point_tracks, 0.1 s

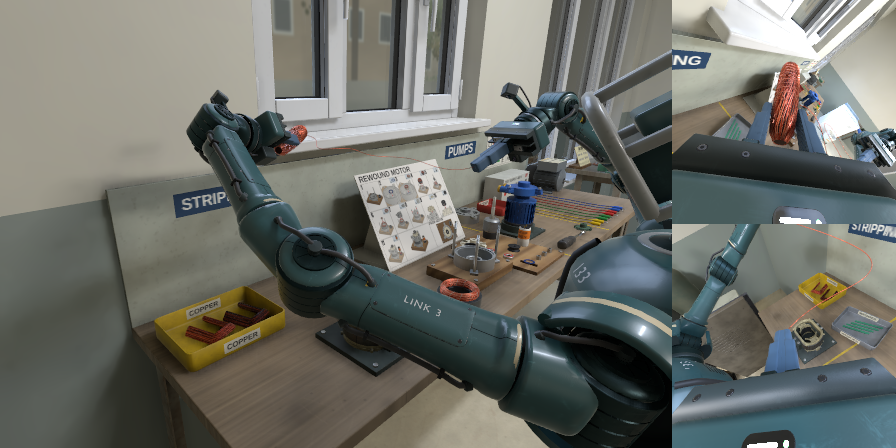R 274 -114 781, -81 57 -16, -36 -25 90, 0. L -102 -157 814, 42 -6 91, 83 -39 -40, 34. Base. Camera 521, 0 -95 -32
0: (523.8, 130.3, 0.801)
1: (481.7, 164.3, 0.772)
2: (474.6, 163.1, 0.790)
10: (247.0, 136.1, 0.705)
11: (294.3, 137.8, 0.804)
12: (273.4, 150.4, 0.825)
base: (0.000, 0.000, 0.000)

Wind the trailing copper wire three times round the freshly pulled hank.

0: (533.7, 143.9, 0.846)
1: (501.7, 177.8, 0.803)
2: (493.3, 176.6, 0.820)
10: (243.6, 104.3, 0.671)
11: (286.5, 109.2, 0.775)
12: (278.2, 113.5, 0.783)
